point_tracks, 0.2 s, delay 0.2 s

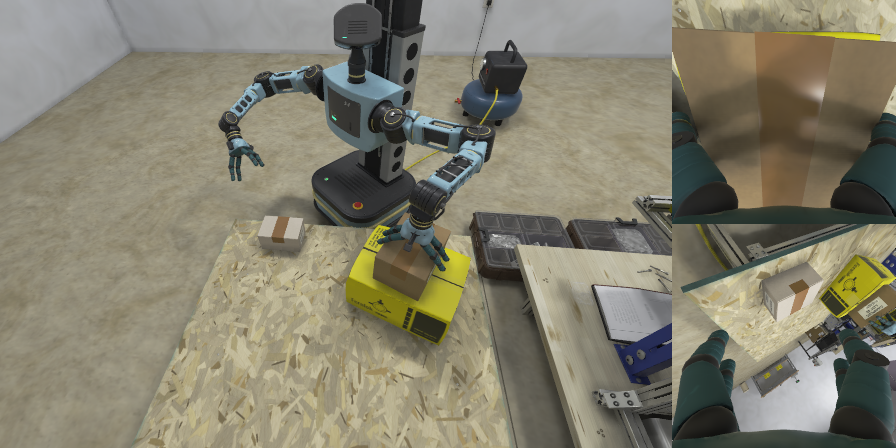R -360 -216 1257, 37 92 -9, 82 -38 -44, 112, tips 19 -66 131, 19 66 131, -19 67 131, -19 -66 131. L 219 83 901, 0 66 75, -86 -38 34, 112, tips 19 92 115, 19 -94 113, -19 -94 113, -19 92 115. Camera 1004, -3 -66 -75
0: (236.0, 143.3, 1.269)
1: (235.1, 177.0, 1.286)
2: (257.7, 162.4, 1.229)
3: (0.019, -0.066, 0.131)
4: (0.019, 0.066, 0.131)
5: (-0.019, 0.067, 0.131)
6: (-0.019, -0.066, 0.131)
10: (418.5, 224.3, 0.811)
11: (389.5, 242.4, 0.923)
12: (432.3, 261.0, 0.879)
13: (0.019, 0.092, 0.115)
14: (0.019, -0.094, 0.113)
15: (-0.019, -0.094, 0.113)
16: (-0.019, 0.092, 0.115)

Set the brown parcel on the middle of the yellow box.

0: (236.0, 143.3, 1.268)
1: (235.2, 177.1, 1.285)
2: (257.7, 162.5, 1.228)
4: (0.019, 0.067, 0.131)
10: (418.9, 226.0, 0.814)
11: (390.9, 244.7, 0.926)
12: (434.0, 262.3, 0.879)
13: (0.019, 0.093, 0.114)
15: (-0.019, -0.095, 0.112)
16: (-0.019, 0.094, 0.113)
